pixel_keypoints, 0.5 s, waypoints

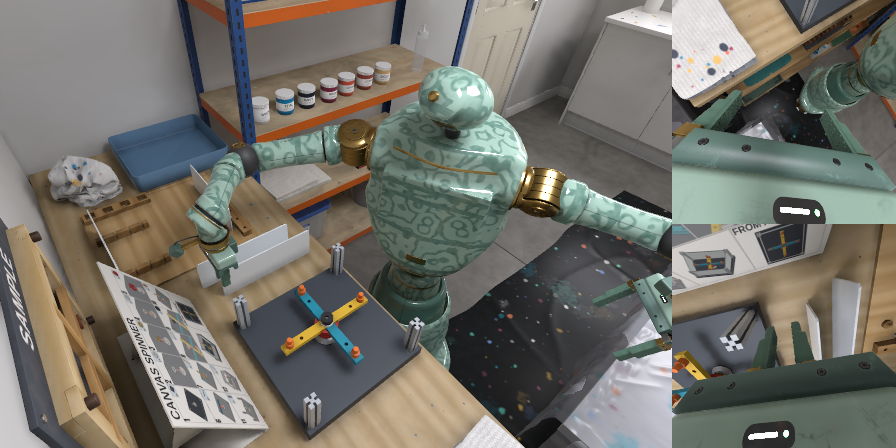R -280 132 999, -5 72 69, -61 -57 55, 22. L 538 201 786, -59 53 61, 13 -68 72, 110. Base. Camera 934, 4 -73 -68

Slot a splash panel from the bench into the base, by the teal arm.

R427485621434539613425526610 L839614500 B500500500
